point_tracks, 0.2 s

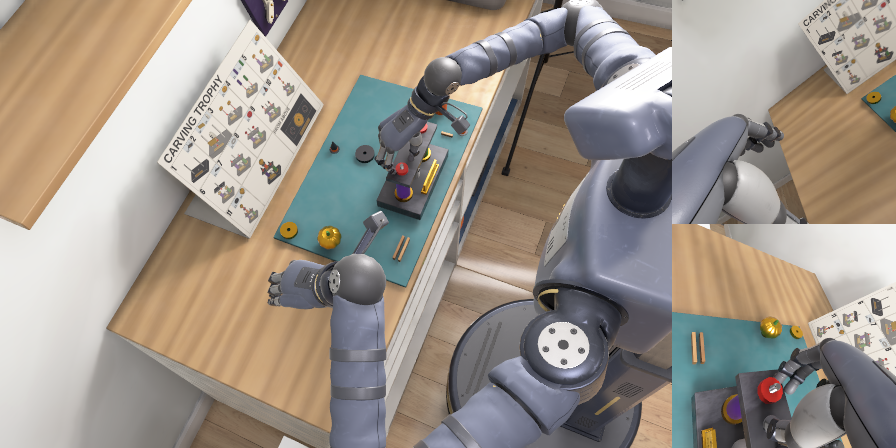R 143 -137 1356, 12 47 88, -89 44 -11, 33, tips 15 24 125, 25 73 126, 6 70 126, -10 41 66, -22 39 60. L -33 116 1023, 14 45 89, 90 32 -30, 96, tips 15 12 123, 21 -106 124, 4 -106 125, -13 -107 122, -28 -104 102. Base. Camera 2114, -13 -45 -88
0: (399.1, 127.0, 1.251)
1: (411.3, 154.9, 1.359)
2: (389.9, 165.2, 1.354)
3: (0.015, 0.024, 0.125)
4: (0.025, 0.073, 0.126)
5: (0.006, 0.070, 0.126)
6: (-0.010, 0.041, 0.066)
7: (-0.022, 0.039, 0.060)
10: (301.8, 265.7, 0.917)
11: (347.0, 306.3, 1.006)
12: (284.3, 281.5, 1.041)
13: (0.015, 0.012, 0.123)
14: (0.021, -0.106, 0.124)
15: (0.004, -0.106, 0.125)
16: (-0.013, -0.107, 0.122)
17: (-0.028, -0.104, 0.102)
base: (0.000, 0.000, 0.000)

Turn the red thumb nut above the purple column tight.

0: (392.9, 131.9, 1.247)
1: (405.1, 159.8, 1.355)
2: (384.8, 169.5, 1.350)
4: (0.024, 0.070, 0.125)
5: (0.006, 0.069, 0.125)
7: (-0.021, 0.039, 0.059)
10: (301.6, 264.8, 0.918)
11: (346.9, 305.6, 1.007)
12: (284.2, 280.8, 1.041)
